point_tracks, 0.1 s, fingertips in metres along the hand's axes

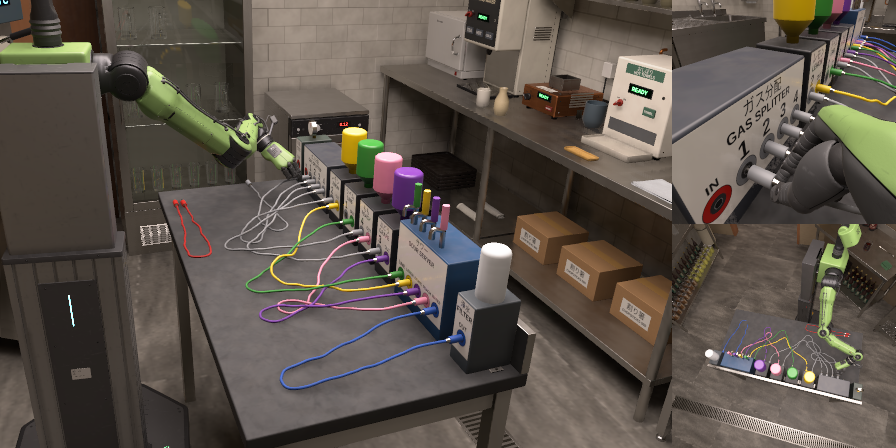R -125 -153 2130, 43 67 60, 54 34 -77, 0, tips 14 39 124, 16 57 126, 7 44 65, -10 41 57. Base. Camera 845, 4 -90 -42
0: (278.6, 148.6, 2.058)
1: (295.0, 175.0, 2.138)
2: (298.0, 176.8, 2.123)
3 thumb: (0.014, 0.039, 0.124)
4 index: (0.016, 0.057, 0.126)
5 middle: (0.007, 0.044, 0.065)
6 ring: (-0.010, 0.041, 0.057)
base: (0.000, 0.000, 0.000)

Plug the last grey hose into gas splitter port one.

0: (280.2, 147.4, 2.060)
1: (296.6, 173.5, 2.141)
2: (299.7, 175.3, 2.125)
3 thumb: (0.019, 0.072, 0.109)
4 index: (0.022, 0.025, 0.109)
5 middle: (0.007, 0.045, 0.063)
6 ring: (-0.010, 0.042, 0.057)
